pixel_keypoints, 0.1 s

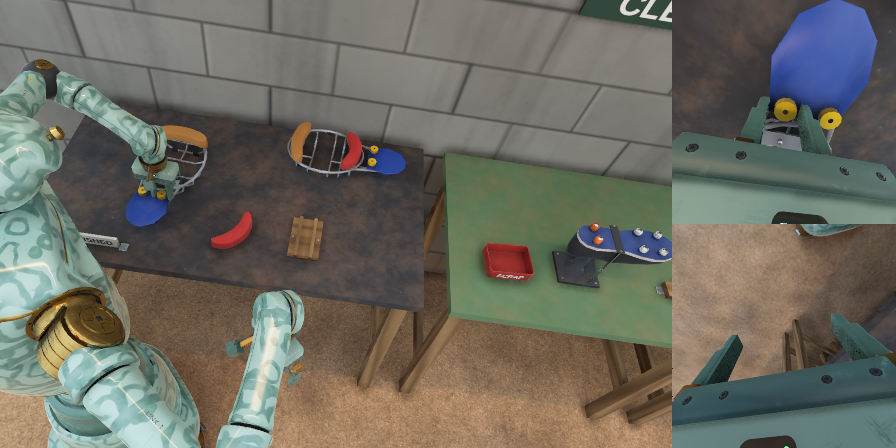R -124 277 1038, -11 58 81, -63 -67 39, 110. L -492 -87 1409, -12 58 80, -98 -20 0, 36. Base. Camera 1218, 11 -58 -81

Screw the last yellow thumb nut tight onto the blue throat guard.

R441662500 L319410500317450500336456500 B500500500
